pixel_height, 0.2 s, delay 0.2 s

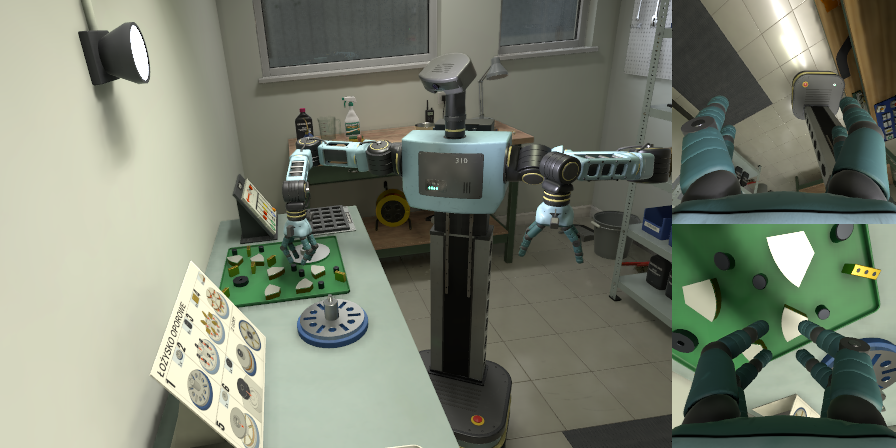R -169 679 1327, -3 100 -7, 90 0 -44, 29, tips 19 -23 131, 19 22 131, -19 22 131, -19 -22 131. L 497 575 1059, 0 100 0, -91 0 42, 112, tips 19 66 131, 19 -66 131, -19 -66 131, -19 66 131. Base. Camera 783, -3 40 92, 100 8 0

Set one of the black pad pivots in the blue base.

R295249088523498490503t500499500i500502500m500502501r500498501 L550251208 B500500500
